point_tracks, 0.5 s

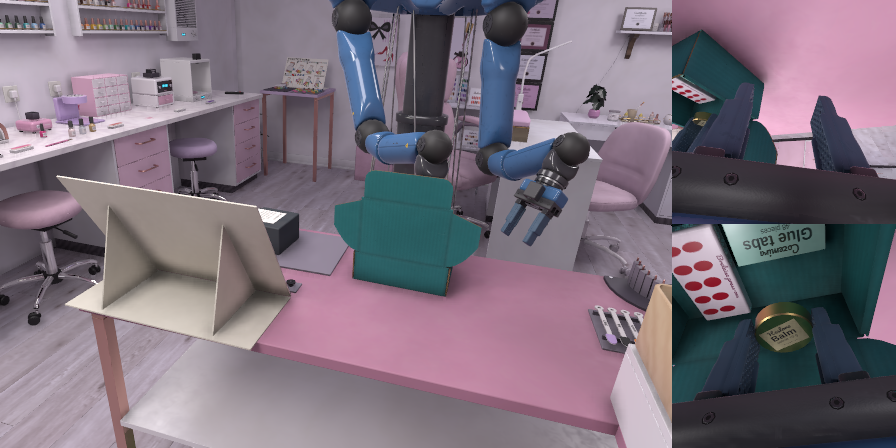R 190 48 1068, -13 98 12, 95 16 -28, 46. L 413 23 1060, -51 86 5, 52 36 -77, 50. Base. Camera 546, 4 -92 -39
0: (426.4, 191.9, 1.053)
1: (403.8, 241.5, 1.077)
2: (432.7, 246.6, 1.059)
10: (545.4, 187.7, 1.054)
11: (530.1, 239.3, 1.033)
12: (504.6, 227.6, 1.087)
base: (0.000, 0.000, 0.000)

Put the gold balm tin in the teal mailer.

0: (424.6, 222.3, 1.077)
1: (399.8, 269.8, 1.102)
2: (434.5, 276.3, 1.079)
10: (545.3, 187.6, 1.054)
11: (529.9, 239.1, 1.033)
12: (504.4, 227.4, 1.088)
